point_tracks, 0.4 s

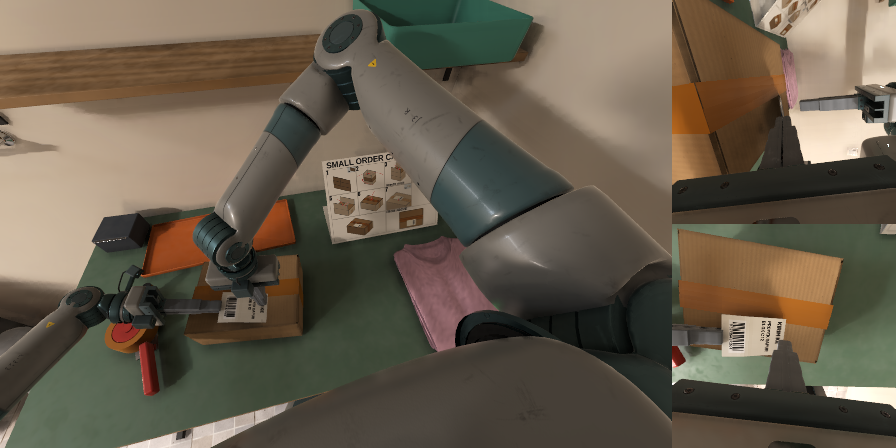R -181 183 599, 0 62 79, 100 -8 6, 0. L -297 205 607, 96 9 28, 27 -61 -74, 0. Base. Head -22 52. Camera 1563, 0 -61 -79
0: (247.1, 276.2, 0.504)
1: (256.7, 298.4, 0.598)
2: (265.0, 297.6, 0.599)
10: (159.1, 305.8, 0.573)
11: (214.7, 304.1, 0.599)
12: (215.5, 307.1, 0.614)
base: (0.000, 0.000, 0.000)
head: (-0.383, 0.906)

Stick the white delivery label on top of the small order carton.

0: (245.0, 288.1, 0.546)
1: (254.3, 307.1, 0.640)
2: (262.1, 306.3, 0.642)
10: (160.8, 309.8, 0.591)
11: (214.8, 307.8, 0.618)
12: (215.5, 310.6, 0.633)
